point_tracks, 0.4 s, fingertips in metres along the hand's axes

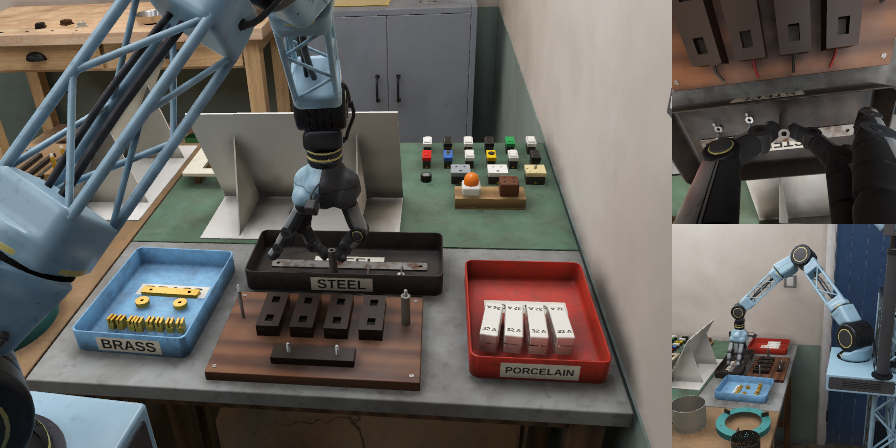R -8 47 1191, 6 86 50, -95 -10 29, 8, tips 0 -17 175, 30 104 173, 0 14 177, -30 95 176. Camera 686, -6 -86 -50
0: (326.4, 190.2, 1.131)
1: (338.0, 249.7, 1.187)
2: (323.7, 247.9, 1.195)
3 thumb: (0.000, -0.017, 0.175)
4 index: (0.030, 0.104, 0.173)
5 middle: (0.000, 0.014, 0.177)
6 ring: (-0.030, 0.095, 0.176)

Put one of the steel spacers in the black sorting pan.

0: (326.4, 193.5, 1.134)
1: (336.1, 252.4, 1.192)
2: (325.7, 251.1, 1.197)
3 thumb: (0.000, -0.001, 0.168)
4 index: (0.030, 0.108, 0.170)
5 middle: (0.000, -0.011, 0.165)
